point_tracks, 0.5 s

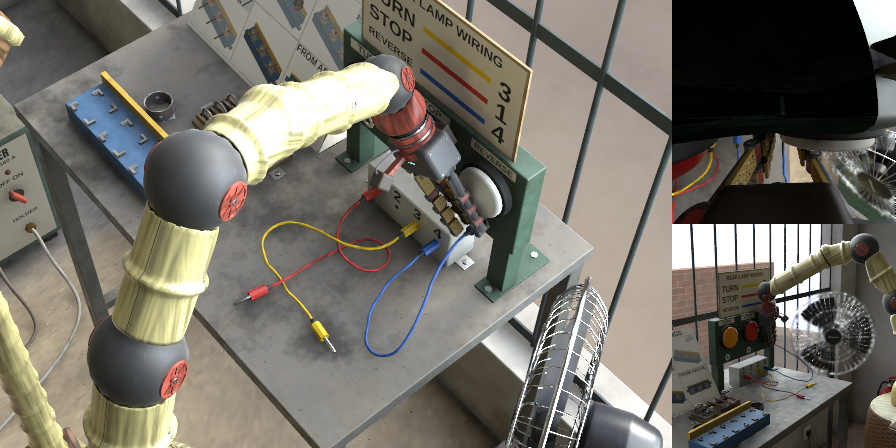R 197 -5 1687, 48 67 57, 57 25 -78, 29. Camera 2345, 0 -61 -80
0: (431.7, 164.1, 1.619)
1: (455.5, 215.9, 1.706)
2: (477.0, 223.9, 1.668)

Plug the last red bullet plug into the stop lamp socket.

0: (391.4, 165.0, 1.581)
1: (414.1, 210.3, 1.679)
2: (440.7, 214.5, 1.648)
